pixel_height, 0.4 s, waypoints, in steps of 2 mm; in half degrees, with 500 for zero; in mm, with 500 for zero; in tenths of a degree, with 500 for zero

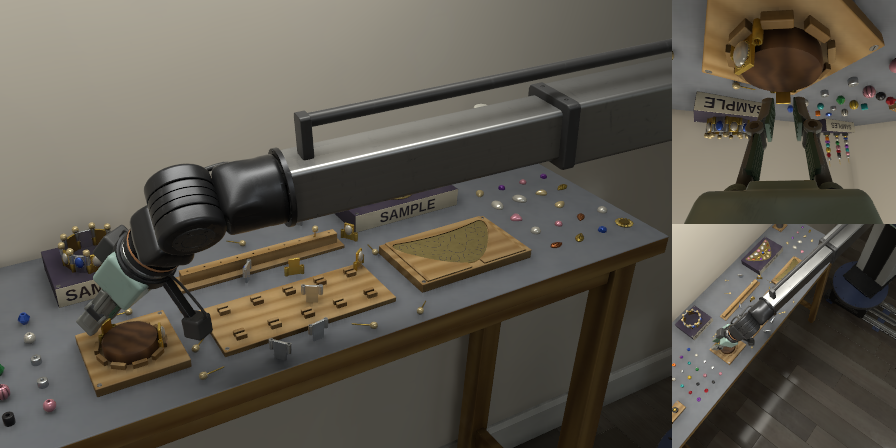R -280 540 725, -57 77 28, -44 1 -90, 21. Base. Camera 1447, 0 50 87, 100 0 0

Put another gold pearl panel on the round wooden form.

R160280462464532474503 B500500500
